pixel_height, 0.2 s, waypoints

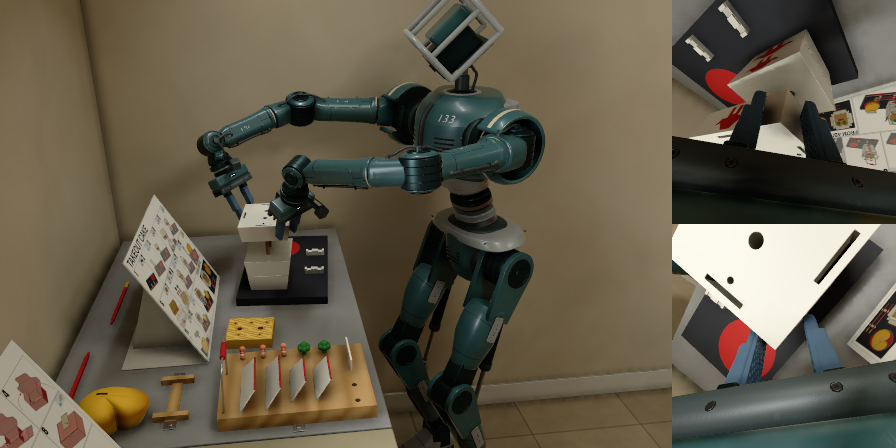R -261 639 1645, 43 89 -17, -61 15 -78, 38. L -140 638 1499, -21 89 41, -72 15 -68, 36. Base. Camera 836, -1 38 92, 100 2 0

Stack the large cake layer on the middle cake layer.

R246213190499499499499 L285232191502499501499 B500500500
